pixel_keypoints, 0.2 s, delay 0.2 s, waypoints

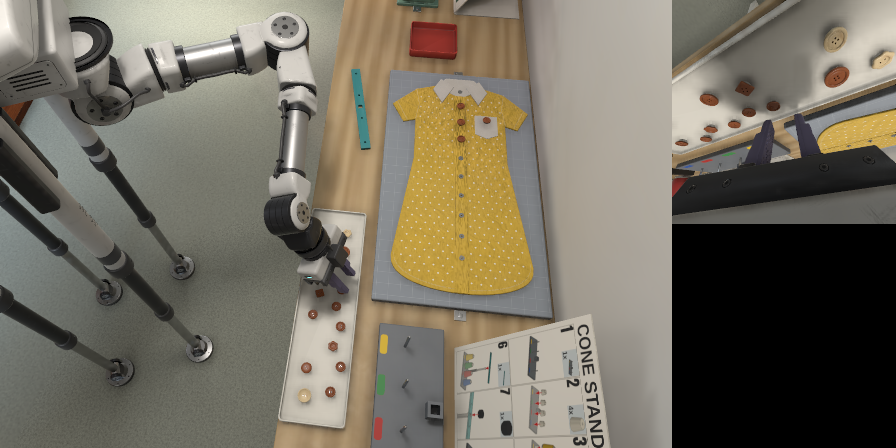R 19 114 1009, 47 58 67, 35 -82 46, 30. Base. Camera 984, 0 -48 -88

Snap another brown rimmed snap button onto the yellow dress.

R476542503501604502510573502 B500500500
